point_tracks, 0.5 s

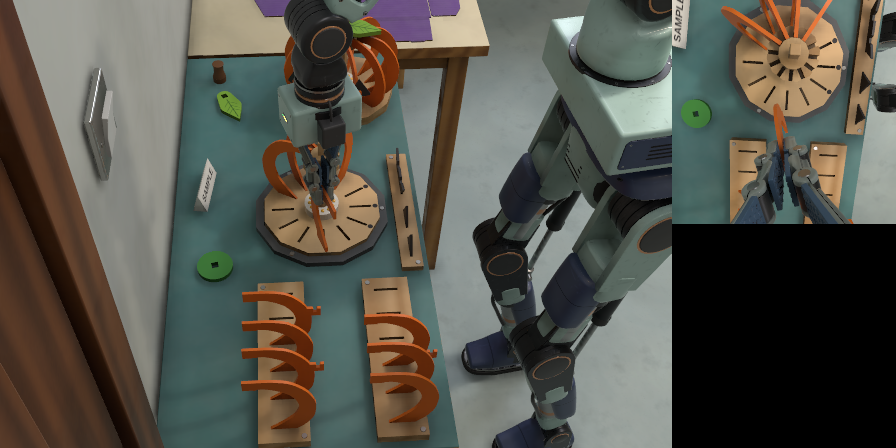R -21 -50 1190, 0 65 76, 93 -29 24, 3. Base. Camera 1848, 1 -65 -76
0: (319.3, 125.9, 1.099)
1: (313.0, 190.2, 1.187)
2: (328.2, 185.7, 1.193)
base: (0.000, 0.000, 0.000)

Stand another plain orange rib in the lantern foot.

0: (286.8, 97.3, 1.137)
1: (289.2, 163.5, 1.222)
2: (295.4, 154.7, 1.234)
